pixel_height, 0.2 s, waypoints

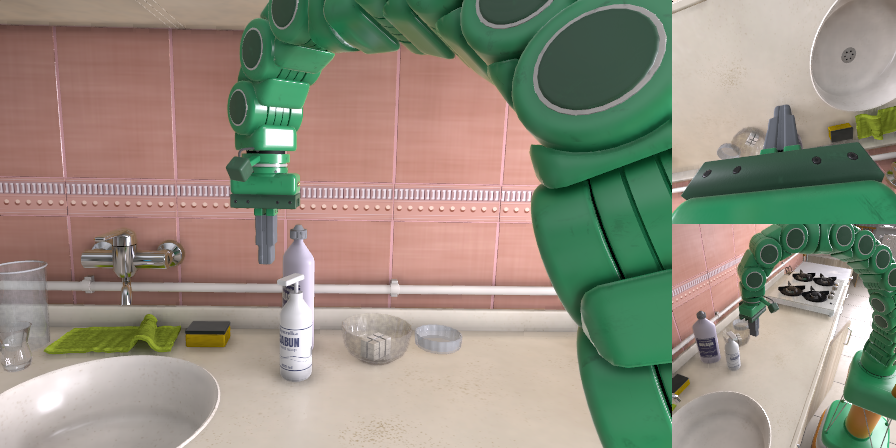R -102 153 657, 0 100 0, -100 0 6, 0. Camera 417, 0 16 99, 100 -2 0

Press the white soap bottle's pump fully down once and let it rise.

R278248262501500500501
